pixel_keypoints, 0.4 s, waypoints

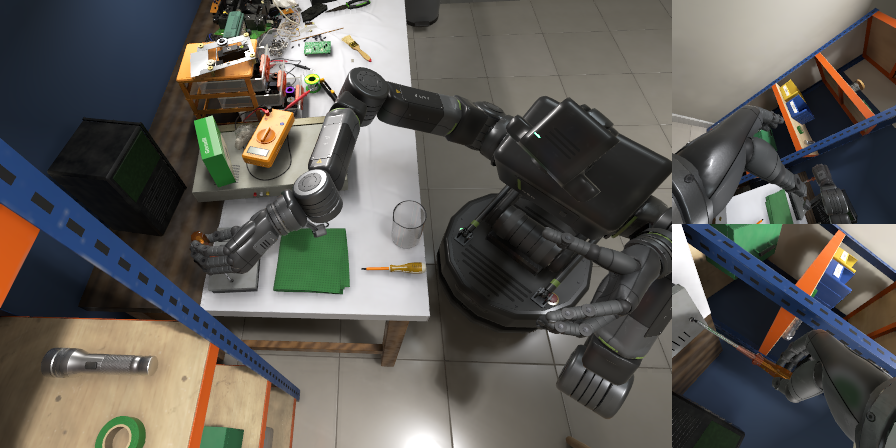R -230 43 671, -95 -6 32, -19 89 -41, 15, tips 16 30 124, 21 60 125, 4 60 124, -13 59 121, -28 57 110. L 286 67 497, -98 -18 13, 21 -88 41, 96, tips 15 12 123, 21 -106 124, 4 -106 125, -13 -107 122, -28 -104 102. Camera 1530, -7 -51 -86

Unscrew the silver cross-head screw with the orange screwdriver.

R433502547372525505373539514t505543478i498472485m500491496r501495498 L811602501712516501714639501
